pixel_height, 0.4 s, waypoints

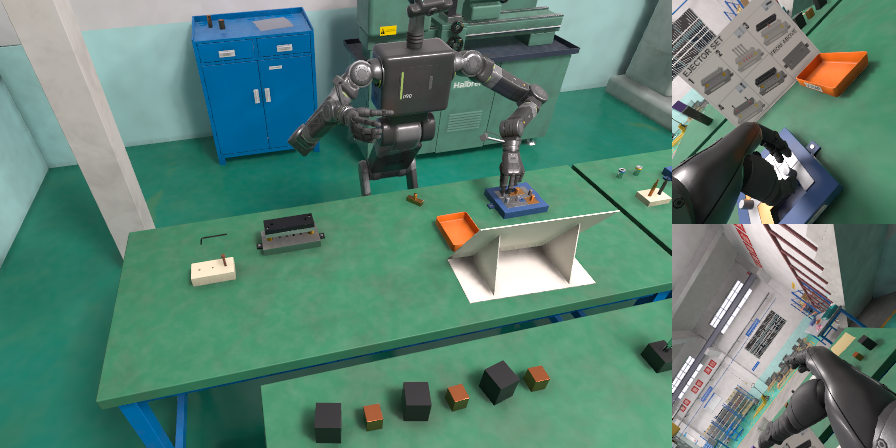R 123 604 1158, 92 -14 -37, -39 -11 -92, 96, tips 15 -12 123, 21 106 124, 4 106 125, -13 107 122, -28 104 102. L 617 1015 1379, -1 100 -5, 5 5 100, 26, tips 15 -26 124, 24 -68 125, 6 -68 125, -10 -40 64, -21 -39 58. Base. Camera 1081, -1 65 76, 100 2 0

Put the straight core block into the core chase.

R383119477500500500500i500500500m500500500r500500500l500500500 L478181092469527495501t500501500i500500500m500500500r500500502l500500501 B500500500
